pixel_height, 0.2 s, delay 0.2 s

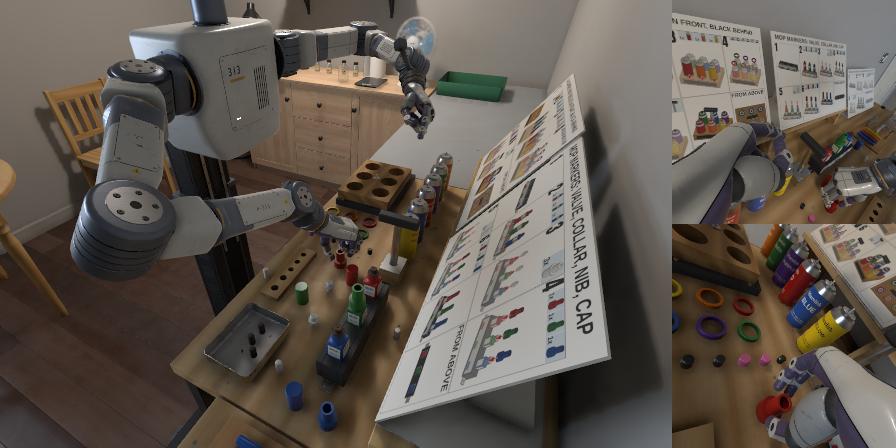R 8 561 632, 4 100 3, 92 -5 39, 29, tips 15 24 125, 24 68 125, 6 68 125, -10 42 59, -23 40 53. L 159 317 805, -56 64 -52, -68 0 74, 0, tips 33 -78 95, 28 -110 121, 5 -40 64, -9 -38 59, -22 -37 55. Base. Camera 601, 0 60 80, 100 1 0

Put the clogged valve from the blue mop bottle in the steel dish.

R340245062500500500499t500501500i500500500m500500500r500498506l502499506 L400131284t500500500i500500500m500500500r500500499l500500500 B500500500
